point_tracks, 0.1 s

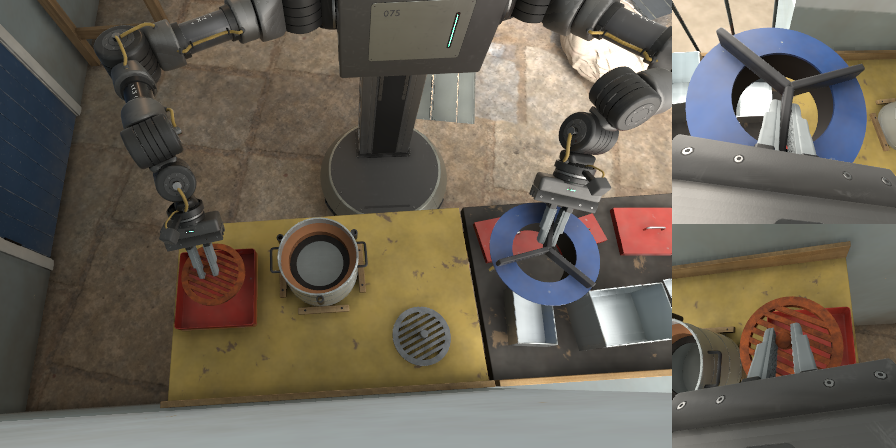R -269 97 897, 16 87 46, -98 21 -5, 17. L 419 28 848, -18 92 35, -96 -24 12, 10. Base. Camera 1065, -3 -35 -94
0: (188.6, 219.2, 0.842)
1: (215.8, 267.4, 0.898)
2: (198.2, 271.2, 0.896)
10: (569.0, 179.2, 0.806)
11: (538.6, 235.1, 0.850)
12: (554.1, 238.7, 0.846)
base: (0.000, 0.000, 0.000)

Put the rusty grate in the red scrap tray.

0: (185.5, 227.5, 0.882)
1: (205.9, 274.6, 0.937)
2: (196.8, 276.1, 0.936)
10: (569.2, 178.0, 0.805)
11: (541.5, 234.8, 0.847)
12: (552.0, 237.3, 0.845)
